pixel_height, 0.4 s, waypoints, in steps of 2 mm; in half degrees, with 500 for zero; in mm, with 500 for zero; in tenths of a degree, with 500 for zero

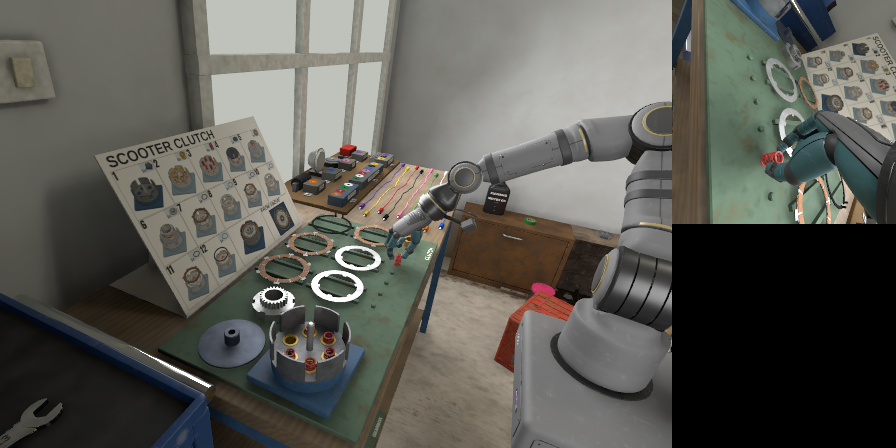R 172 424 708, -4 98 17, -97 0 -25, 8, tips 13 25 104, 13 55 105, 5 37 62. Base. Camera 1279, 3 45 89, 100 -7 0

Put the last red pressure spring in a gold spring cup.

R398254427500500500492t500505500i500495500m500500500 B500500500
